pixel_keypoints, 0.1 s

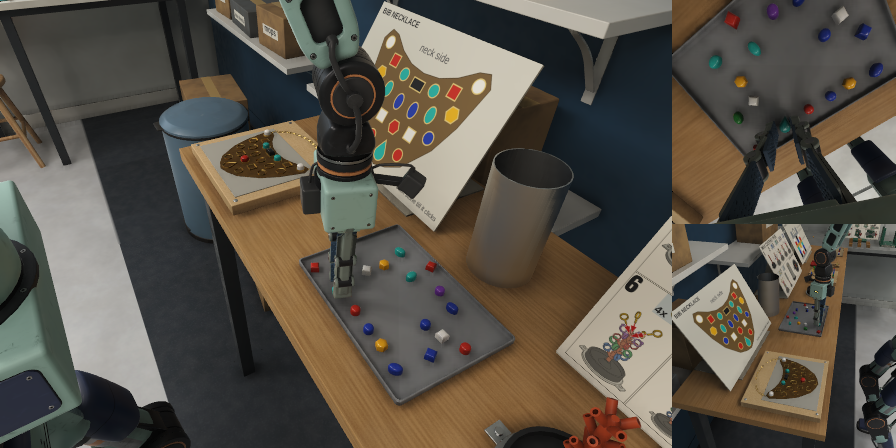R 6 75 626, -2 77 63, 17 63 -76, 22. Base. Camera 489, 2 -77 -63

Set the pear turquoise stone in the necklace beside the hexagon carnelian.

R506482504501566504506597504 B500500500
